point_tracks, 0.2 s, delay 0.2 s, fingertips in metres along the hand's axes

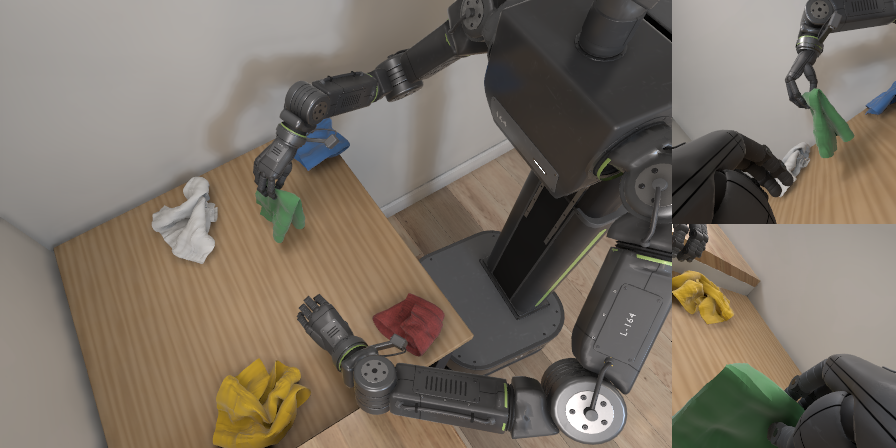R -130 -72 993, -13 60 79, -62 57 -54, 0, tips 14 39 101, 20 51 105, 3 51 105, -11 44 103, -23 46 92. L -23 172 885, -20 2 98, 60 79 11, 39, tips 12 -14 105, 18 -65 106, 3 -65 106, -11 -66 102, -23 -68 92. Base. Camera 1802, -9 -48 -87
0: (276.6, 149.2, 0.899)
1: (277.9, 187.2, 0.998)
2: (271.5, 192.1, 0.988)
3 thumb: (0.014, 0.039, 0.101)
4 index: (0.020, 0.051, 0.105)
5 middle: (0.003, 0.051, 0.105)
6 ring: (-0.011, 0.044, 0.103)
7 little: (-0.023, 0.046, 0.092)
10: (336.0, 324.3, 0.767)
11: (332.4, 323.8, 0.888)
12: (313.8, 300.3, 0.882)
13 thumb: (0.012, -0.014, 0.105)
14 index: (0.018, -0.065, 0.106)
15 middle: (0.003, -0.065, 0.106)
16 ring: (-0.011, -0.066, 0.102)
17 little: (-0.023, -0.068, 0.092)
base: (0.000, 0.000, 0.000)

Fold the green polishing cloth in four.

0: (271.4, 145.6, 0.907)
1: (273.3, 181.6, 1.010)
2: (265.1, 184.6, 1.002)
3 thumb: (0.018, 0.065, 0.084)
4 index: (0.016, 0.030, 0.096)
5 middle: (0.004, 0.039, 0.100)
6 ring: (-0.011, 0.045, 0.102)
10: (336.1, 324.2, 0.767)
11: (332.5, 323.7, 0.888)
12: (313.9, 300.2, 0.882)
14 index: (0.018, -0.066, 0.106)
